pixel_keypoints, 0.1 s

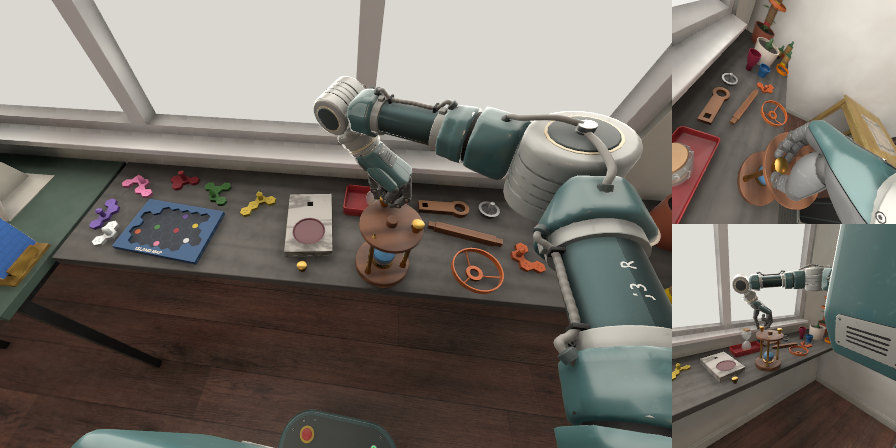R 108 -57 619, -1 59 81, 92 33 -23, 19, tips 16 29 124, 24 62 125, 6 63 126, -10 43 56, -22 41 51. Base. Camera 662, 0 -60 -80

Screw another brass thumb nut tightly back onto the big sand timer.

R557394499538456499558464499t500499500i500501500m500501500r500500500l500500500 B500500500
